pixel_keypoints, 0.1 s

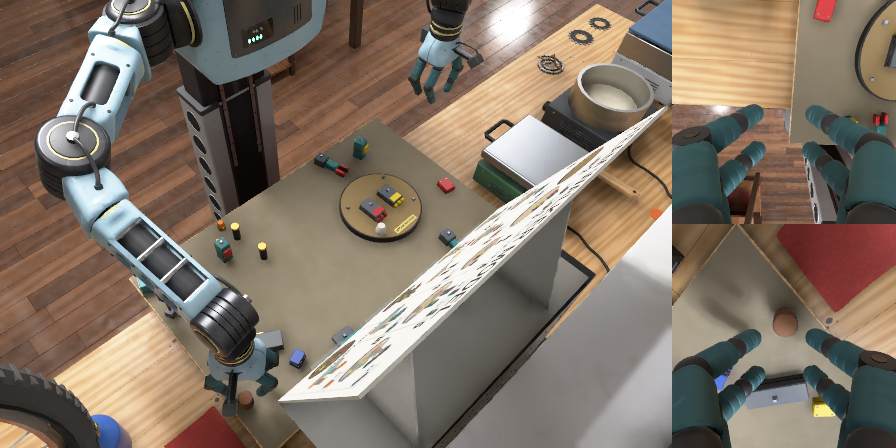R -149 255 882, -2 58 82, -100 0 -2, 36, tips 18 -26 131, 19 26 131, -19 25 131, -19 -25 131. L 205 -287 1133, -2 58 81, -71 56 -42, 34, tips 18 25 131, 19 -25 131, -19 -25 131, -19 25 131. Base. Camera 1796, 2 -58 -81

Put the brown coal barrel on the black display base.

R398692502423735501392734502i500500500m500500500r500500500 L606223500586305499604286501t500500500i500500500m500500500r500500500 B500500500
